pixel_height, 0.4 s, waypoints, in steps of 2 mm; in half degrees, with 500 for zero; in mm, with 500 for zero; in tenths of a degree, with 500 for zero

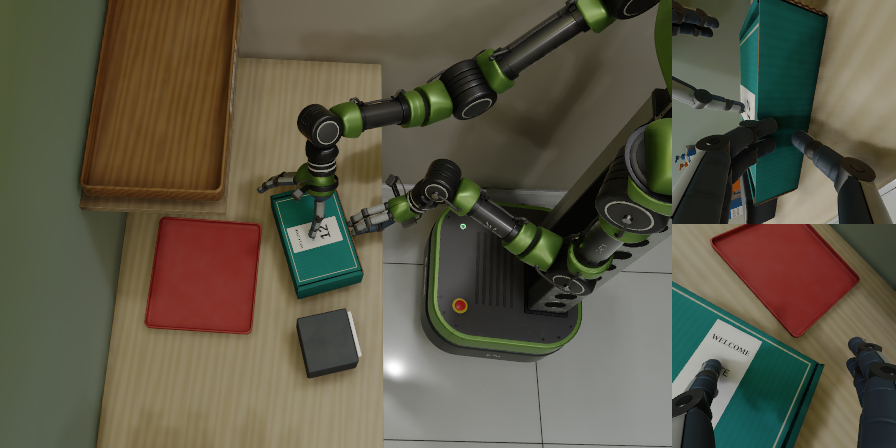R -15 1515 626, -50 84 -24, -73 -25 64, 126, tips 0 -76 145, 12 74 147, -12 74 147. L 141 1570 604, -87 42 -26, 40 91 12, 16, tips 0 17 145, 12 -16 147, -12 -16 147. Base. Camera 2468, 5 93 36, 100 -6 0

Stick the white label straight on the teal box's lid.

R298206475501499500500t500500500i500500500m500500500 L356227449500500500501t500500500i500500500m500499500 B500500500
